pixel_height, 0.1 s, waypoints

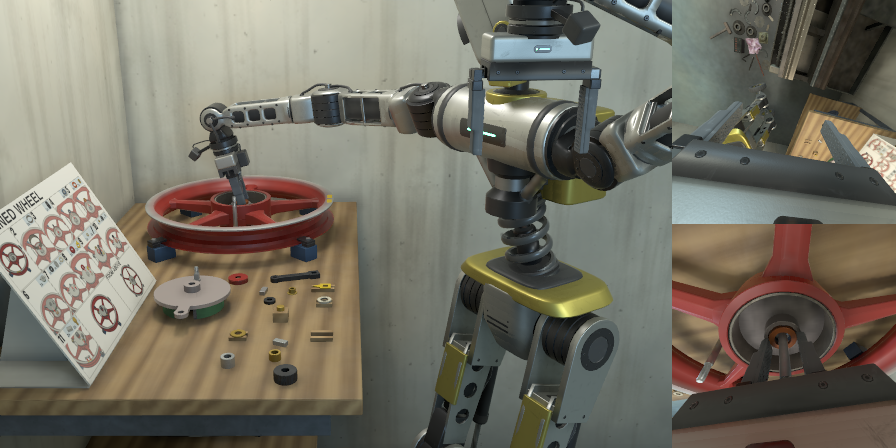R -240 520 1742, 26 97 -1, 2 0 100, 36. L 218 183 820, 0 100 0, -100 0 -3, 110. Base. Camera 616, 0 32 95, 100 1 0

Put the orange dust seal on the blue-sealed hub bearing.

R241196097500500500510 L528141434499500500500 B499500500
